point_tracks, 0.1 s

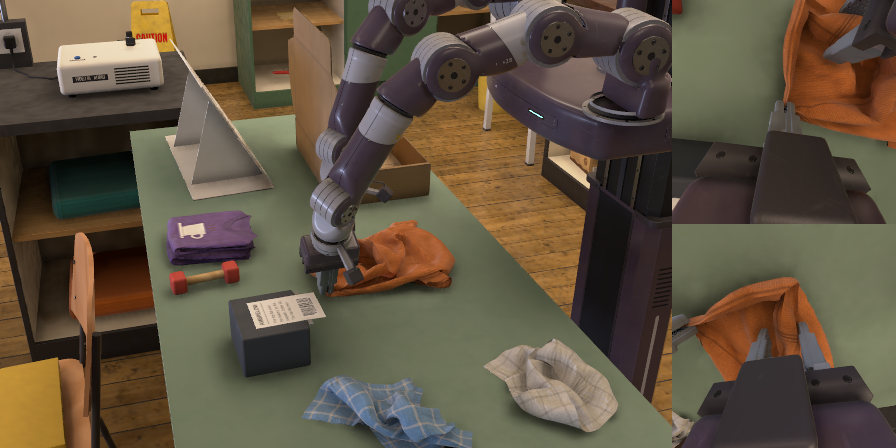R 7 59 1593, 2 88 47, -13 -47 87, 41. L -19 110 1480, -8 65 75, 96 -15 23, 3. Base. Camera 815, -1 -89 -47
0: (337.7, 197.9, 1.536)
1: (340.7, 260.8, 1.566)
2: (336.5, 245.3, 1.620)
10: (329.4, 241.5, 1.390)
11: (330.5, 282.6, 1.483)
12: (318.5, 284.6, 1.478)
base: (0.000, 0.000, 0.000)

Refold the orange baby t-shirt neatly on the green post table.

0: (337.9, 197.8, 1.536)
1: (340.7, 259.8, 1.569)
2: (336.8, 246.1, 1.617)
10: (329.3, 241.4, 1.390)
11: (330.2, 282.6, 1.483)
12: (318.6, 284.5, 1.478)
